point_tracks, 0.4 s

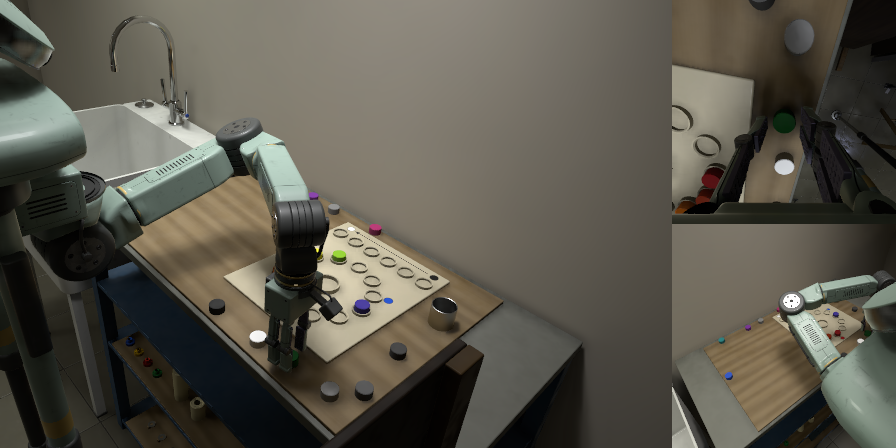R -76 210 886, -9 86 51, -57 37 -73, 42. Base. Camera 678, 9 -86 -51
0: (293.0, 291.5, 0.825)
1: (301.1, 338.2, 0.908)
2: (277.6, 358.2, 0.863)
base: (0.000, 0.000, 0.000)

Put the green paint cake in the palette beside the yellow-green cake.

0: (292.9, 294.0, 0.827)
1: (297.4, 343.4, 0.904)
2: (281.4, 357.1, 0.873)
